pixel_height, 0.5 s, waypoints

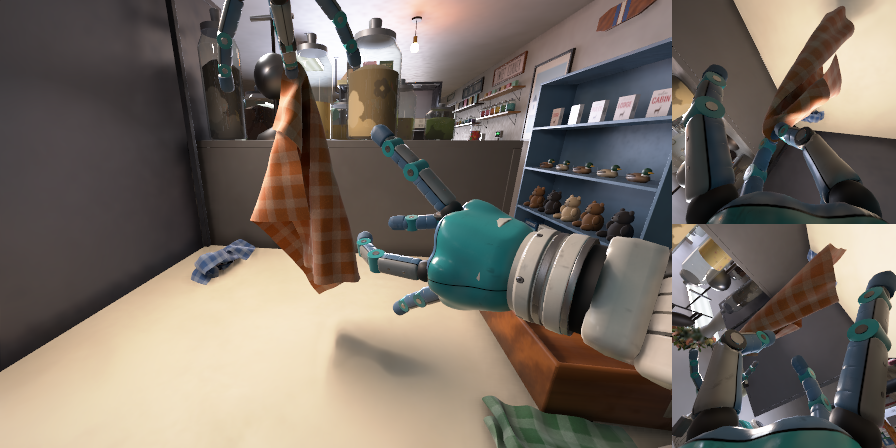R 49 89 259, -60 5 80, -78 20 -60, 29, tips 0 -21 123, 93 0 111, 0 21 123, -96 0 109. L -52 -80 348, 9 82 57, 24 54 -81, 0, tips 0 -4 121, 76 0 122, 0 -12 126, -75 0 122. Base. Head 9 17. Camera 316, 0 30 96, 100 0 0

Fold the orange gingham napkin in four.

R338221234514506489501t500499500i503500497m500500500r500500500 L291069396500500500500t500489493i500500500m500526484r500500500
